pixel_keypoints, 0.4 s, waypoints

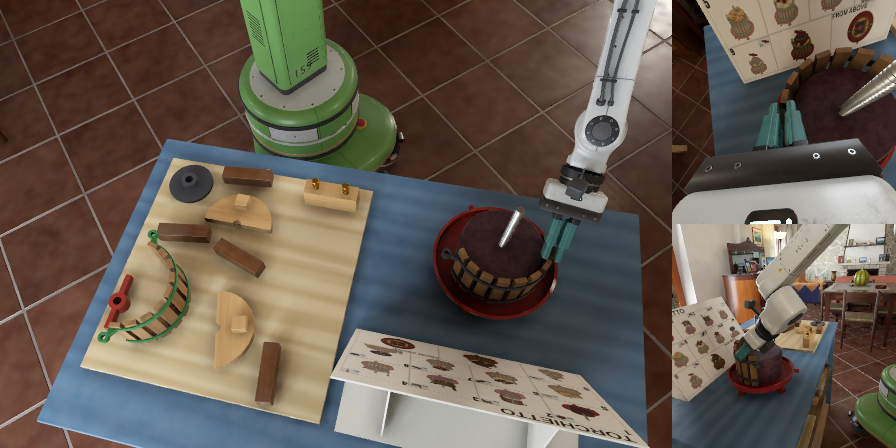R 382 50 930, -22 93 31, -93 -29 21, 10. Base. Camera 1014, -5 -47 -88

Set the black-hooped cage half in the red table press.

R738445501726547499701535502 B500500500
